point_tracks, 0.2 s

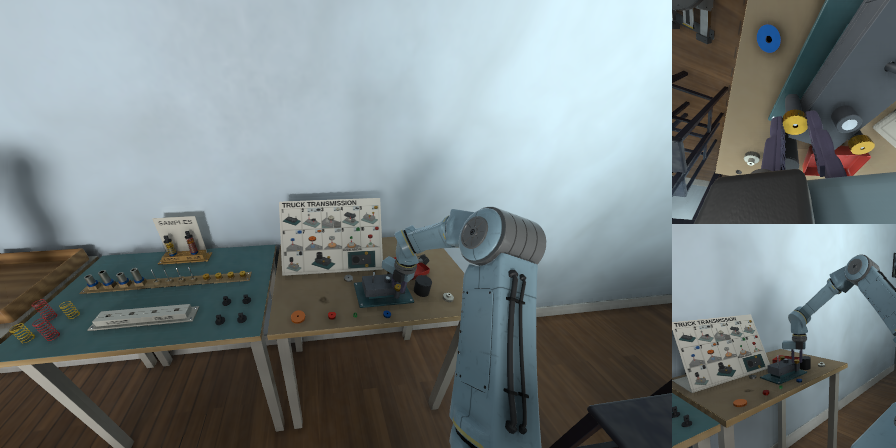R 224 219 831, 0 86 51, -69 -37 62, 23. Camera 1488, 0 -86 -51
0: (405.4, 259.5, 0.770)
1: (405.8, 290.2, 0.817)
2: (395.1, 283.7, 0.844)

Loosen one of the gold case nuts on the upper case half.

0: (405.8, 258.9, 0.772)
1: (403.6, 287.3, 0.829)
2: (397.8, 285.3, 0.837)
